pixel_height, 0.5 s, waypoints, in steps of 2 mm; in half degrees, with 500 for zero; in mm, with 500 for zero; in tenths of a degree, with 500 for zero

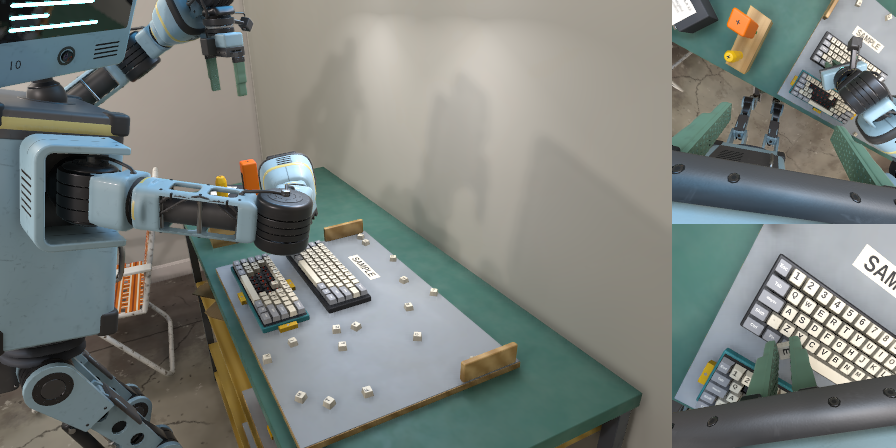R -125 573 1119, 7 99 15, 94 -1 -34, 14. L -263 201 1197, 0 100 0, 66 0 -75, 110. Base. Camera 1516, -2 43 90, 100 5 0

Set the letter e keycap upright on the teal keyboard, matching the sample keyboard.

R264256465499416502495 L227087658
